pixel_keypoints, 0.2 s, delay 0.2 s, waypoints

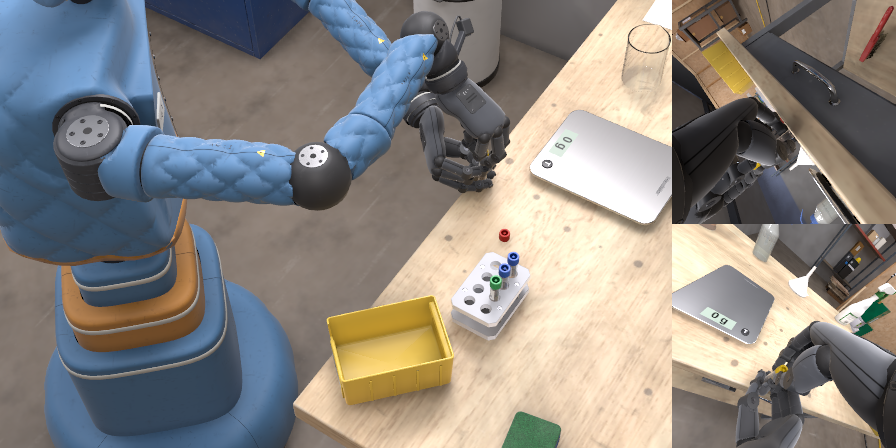R 233 -116 1771, 8 62 78, 71 52 -48, 7, tips 17 35 124, 25 60 125, 6 58 125, -13 41 59. L 246 -83 1815, 94 33 -11, 35 -85 40, 0, tips 25 -45 121, 25 -61 123, 6 -32 84, -13 -49 118. Camera 1409, -7 -62 -78

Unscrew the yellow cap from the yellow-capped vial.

R649309500642384499652393501t501510497i500494498m500495499r500501499 L581385499652413500648431499t501484492i499512495m500494510r501510493
